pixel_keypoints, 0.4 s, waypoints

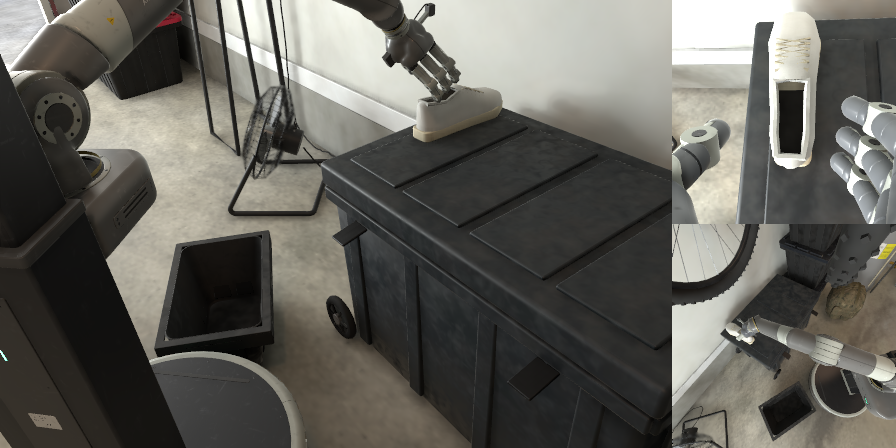R 225 -361 1383, 50 39 77, 56 53 -64, 100, tips 0 -63 176, 30 60 178, 0 60 178, -30 60 178. Camera 1273, -10 -82 -57

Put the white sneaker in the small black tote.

R582272537586302531615326539t500505500i500490500m500490500r500490500
